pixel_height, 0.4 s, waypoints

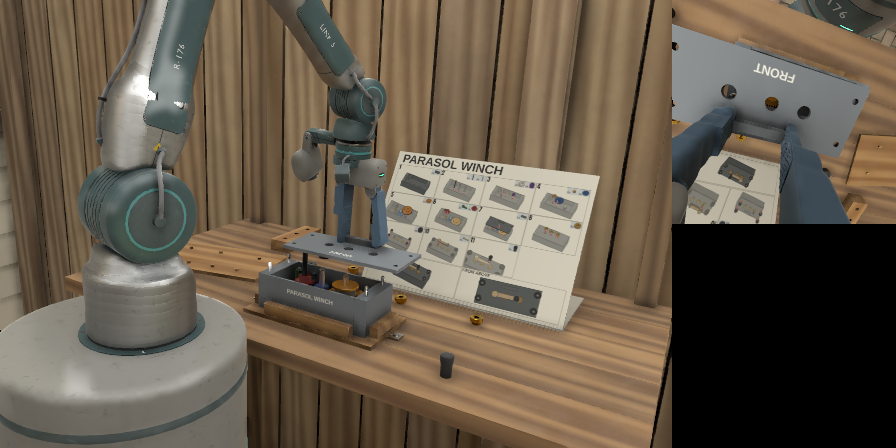R 30 317 1058, -4 100 3, -85 -5 52, 59. Base. Camera 465, 1 27 96, 100 -4 0

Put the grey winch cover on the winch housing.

R322235142499500501486 B500500500
